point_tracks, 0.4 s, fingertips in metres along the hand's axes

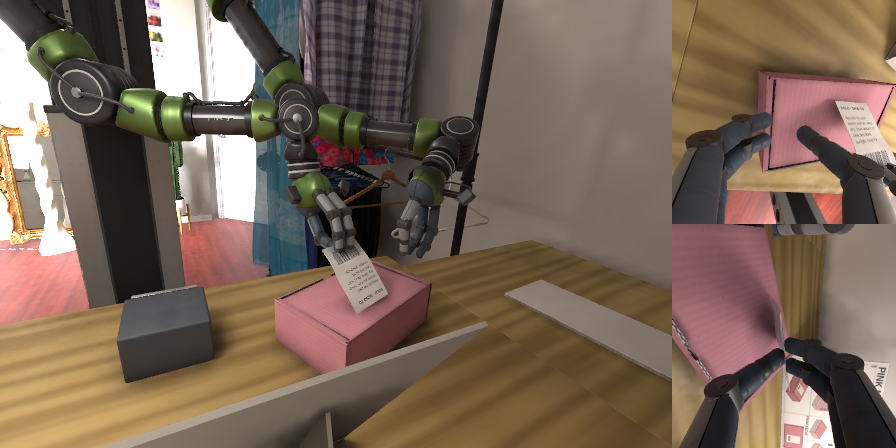R 7 36 556, 46 80 -39, 41 -57 -71, 0, tips 0 -6 145, 12 8 146, -12 7 146. L 141 45 620, -25 96 9, -63 -9 -77, 25, tips 0 22 145, 12 -20 146, -12 -20 146. Base. Camera 1174, 4 -95 -32
0: (309.0, 190.2, 0.603)
1: (336.7, 247.4, 0.564)
2: (341.6, 241.2, 0.549)
3 thumb: (0.000, -0.006, 0.145)
4 index: (0.012, 0.008, 0.146)
5 middle: (-0.012, 0.007, 0.146)
10: (427.2, 184.6, 0.609)
11: (404.3, 246.2, 0.602)
12: (415.1, 247.1, 0.637)
13 thumb: (0.000, 0.022, 0.145)
14 index: (0.012, -0.020, 0.146)
15 middle: (-0.012, -0.020, 0.146)
base: (0.000, 0.000, 0.000)

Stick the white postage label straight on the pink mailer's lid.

0: (306.1, 210.4, 0.619)
1: (332.9, 267.3, 0.580)
2: (337.6, 261.8, 0.566)
3 thumb: (0.000, -0.003, 0.144)
4 index: (0.012, 0.003, 0.144)
5 middle: (-0.012, 0.001, 0.143)
10: (427.2, 184.6, 0.609)
11: (404.4, 246.2, 0.602)
12: (415.1, 247.1, 0.637)
